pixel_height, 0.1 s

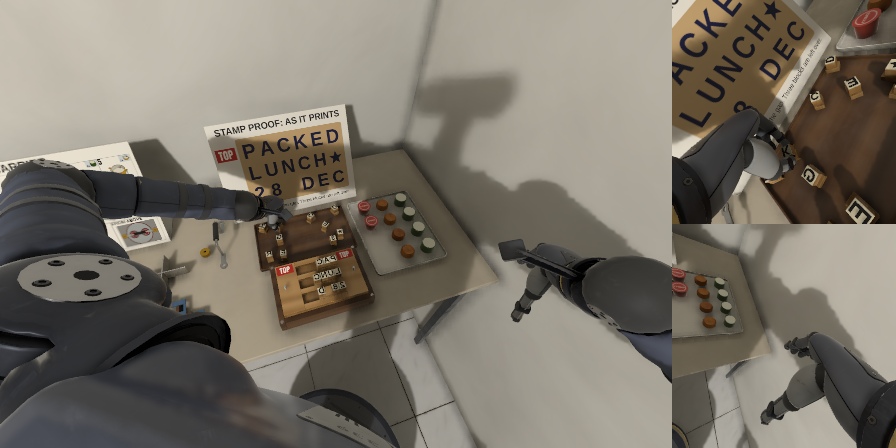R 328 448 208, 0 100 0, 49 0 87, 96, tips 15 -12 123, 21 106 124, 4 106 125, -13 107 122, -28 104 102. L -181 676 525, 0 100 0, -25 0 -97, 7, tips 15 -30 125, 16 -60 126, 6 -43 74, -10 -41 66, -21 -39 59. Base. Head 29 52. Camera 708, 0 79 61, 100 0 0

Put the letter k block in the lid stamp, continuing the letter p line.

L276219054500502500493t502487496i502512496m500500497r500500497l501500497 B500500500
